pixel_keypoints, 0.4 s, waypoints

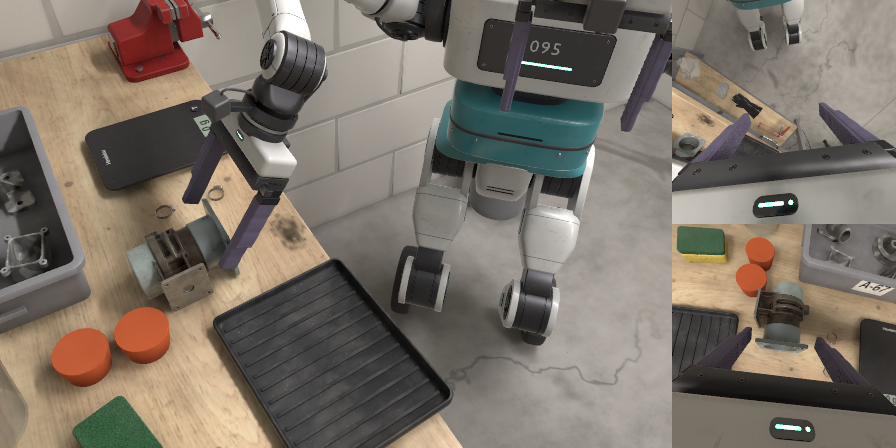R -171 3 832, -47 73 49, -50 -68 53, 118. L 275 -138 724, 0 68 73, 96 20 -19, 128. Camera 684, 0 -68 -73

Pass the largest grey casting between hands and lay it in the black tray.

R413432535394567547366494519 L759186500
